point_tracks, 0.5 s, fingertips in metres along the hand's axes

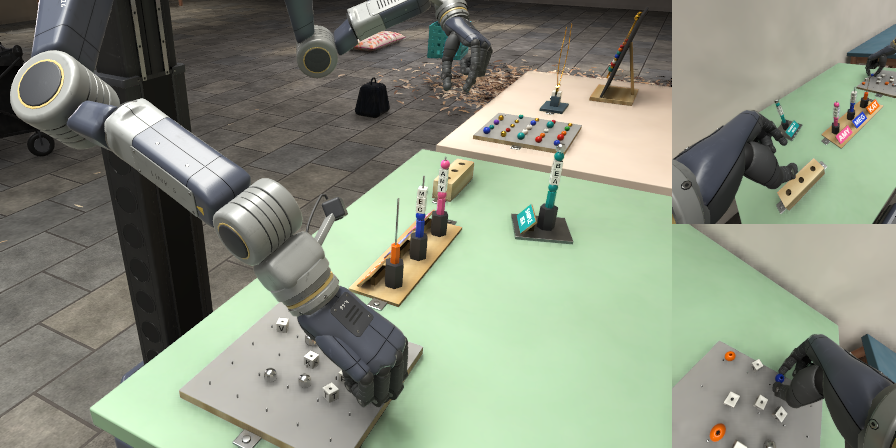R 42 186 648, 7 82 57, 86 23 -44, 5, tips 15 32 124, 16 60 125, 6 44 73, -10 41 65, -22 39 58. L 241 -277 1131, -21 97 11, -63 -22 74, 18, tips 15 -23 124, 15 -71 126, 6 -43 74, -10 -40 66, -21 -39 59. Base. Camera 487, 0 -88 -47
0: (368.4, 309.0, 0.580)
1: (362.4, 382.9, 0.653)
2: (382.2, 390.9, 0.642)
3 thumb: (0.015, 0.032, 0.124)
4 index: (0.016, 0.060, 0.125)
5 middle: (0.006, 0.044, 0.073)
6 ring: (-0.010, 0.041, 0.065)
7 little: (-0.022, 0.039, 0.058)
10: (470.8, 22.0, 1.118)
11: (449.0, 82.9, 1.145)
12: (464.4, 83.7, 1.116)
13 thumb: (0.015, -0.023, 0.124)
14 index: (0.015, -0.071, 0.126)
15 middle: (0.006, -0.043, 0.074)
16 ring: (-0.010, -0.040, 0.066)
17 little: (-0.021, -0.039, 0.059)
base: (0.000, 0.000, 0.000)

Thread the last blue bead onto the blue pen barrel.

0: (379.9, 226.8, 0.580)
1: (373.3, 310.1, 0.653)
2: (391.6, 316.3, 0.643)
3 thumb: (0.015, 0.033, 0.124)
4 index: (0.015, 0.059, 0.125)
5 middle: (0.006, 0.043, 0.073)
7 little: (-0.021, 0.039, 0.058)
10: (470.7, 22.0, 1.117)
11: (449.0, 82.9, 1.145)
12: (464.3, 83.6, 1.116)
14 index: (0.015, -0.070, 0.125)
17 little: (-0.021, -0.039, 0.060)
